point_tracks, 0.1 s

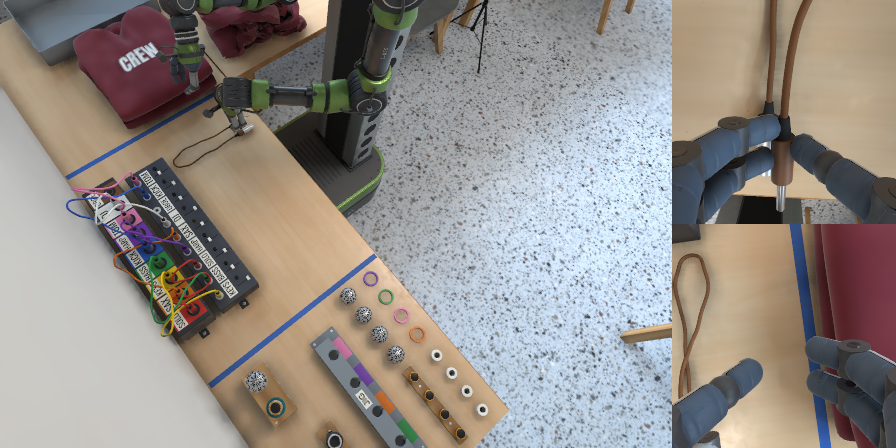R -440 -405 1291, -37 47 80, -58 -79 20, 26, tips 0 -22 145, 12 22 147, -12 21 146. L -318 -316 1382, -8 35 93, -61 -76 23, 6, tips 0 12 144, 12 -11 146, -12 -12 147. Base. Camera 2020, 9 -35 -93
0: (187.4, 50.9, 1.195)
1: (187.3, 89.1, 1.286)
2: (179.1, 77.5, 1.296)
3: (0.000, -0.022, 0.145)
4: (0.012, 0.022, 0.147)
5: (-0.012, 0.021, 0.146)
10: (227.1, 97.6, 1.270)
11: (230.3, 118.2, 1.385)
12: (235.1, 124.2, 1.379)
13: (0.000, 0.012, 0.144)
14: (0.012, -0.011, 0.146)
15: (-0.012, -0.012, 0.147)
base: (0.000, 0.000, 0.000)

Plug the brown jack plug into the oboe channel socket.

0: (200.6, 66.8, 1.208)
1: (205.2, 101.3, 1.309)
2: (196.9, 89.8, 1.318)
3: (0.000, -0.021, 0.145)
4: (0.012, 0.021, 0.146)
10: (235.0, 108.3, 1.235)
11: (234.2, 131.6, 1.344)
12: (237.9, 136.4, 1.340)
13: (0.000, -0.007, 0.136)
14: (0.012, 0.005, 0.139)
15: (-0.012, 0.006, 0.139)
